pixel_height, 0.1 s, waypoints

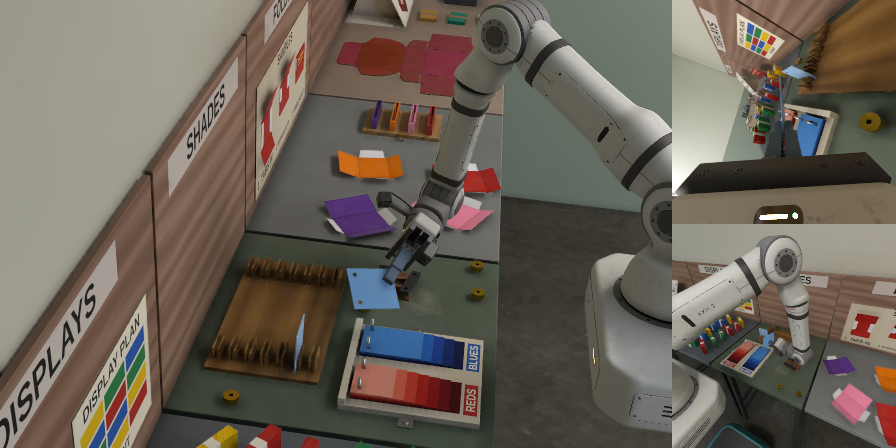R 142 961 1447, -46 27 -85, -31 84 44, 2. Base. Camera 1067, 3 51 86, 100 -5 0

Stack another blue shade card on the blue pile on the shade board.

R399290098483517485498 B500500500
